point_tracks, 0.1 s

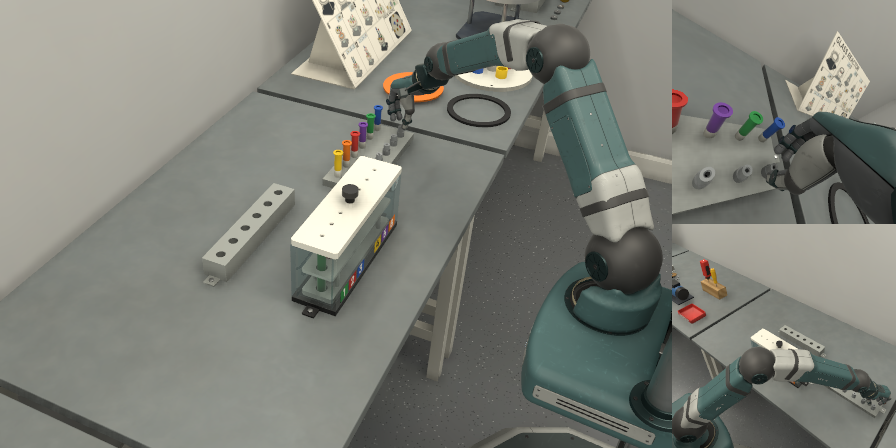R 151 -243 1736, -5 76 65, -41 -61 68, 25, tips 15 27 125, 24 67 125, 7 67 126. Base. Camera 938, 2 -79 -62
0: (405.2, 73.0, 1.658)
1: (404.2, 123.7, 1.721)
2: (395.2, 113.8, 1.751)
3: (0.015, 0.027, 0.125)
4: (0.024, 0.067, 0.125)
5: (0.007, 0.067, 0.126)
base: (0.000, 0.000, 0.000)

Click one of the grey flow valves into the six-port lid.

0: (405.2, 80.3, 1.672)
1: (404.2, 130.0, 1.736)
2: (395.2, 119.8, 1.766)
base: (0.000, 0.000, -0.001)
